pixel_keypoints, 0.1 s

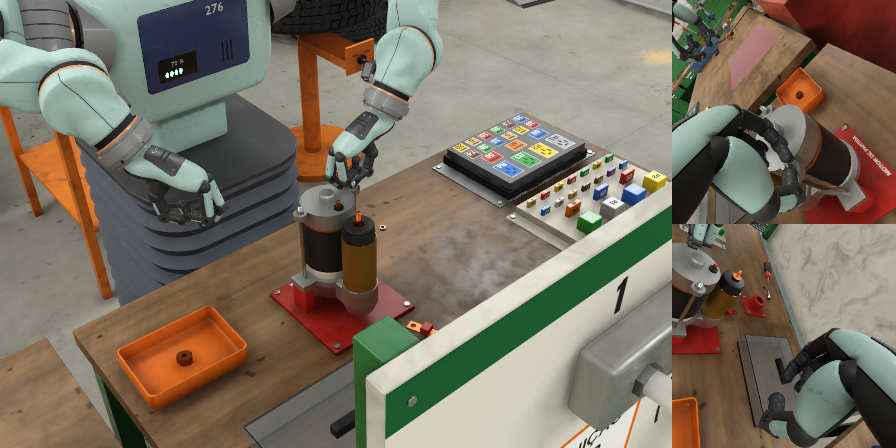R -169 4 910, 4 80 60, 98 9 -18, 6, tips 14 26 91, 15 53 92, 5 36 62. L 22 -53 1096, 3 80 59, 75 -41 52, 1, tips 14 -28 91, 18 -46 92, 6 -38 53. Base. Camera 795, -3 -80 -60

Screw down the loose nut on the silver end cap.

R341373500348503500366504501t500500500i500500500m500500500 L513331500520442497509445504t502492496i500507496m500500500 B500500500
